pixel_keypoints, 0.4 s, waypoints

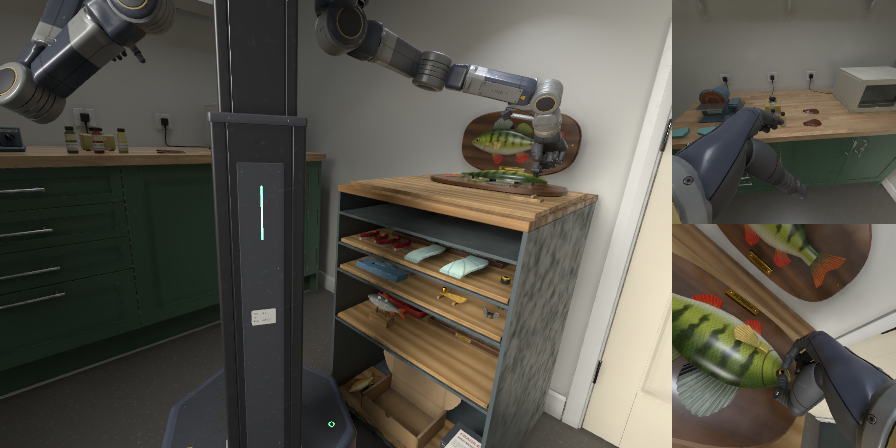R 597 -143 962, -4 96 26, 73 -15 67, 2, tips 18 34 107, 19 57 108, 7 45 63, -10 43 56, -22 42 51. L -588 -482 932, 20 59 78, 79 38 -48, 96, tips 15 12 123, 21 -106 124, 4 -106 125, -13 -107 122, -28 -104 102. Base. Camera 1010, 4 -96 -26

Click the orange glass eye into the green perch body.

R707365501698428504699427498t501504498i501494497m500500500r500500500l501500500 L264180500306252500286245500 B500500500
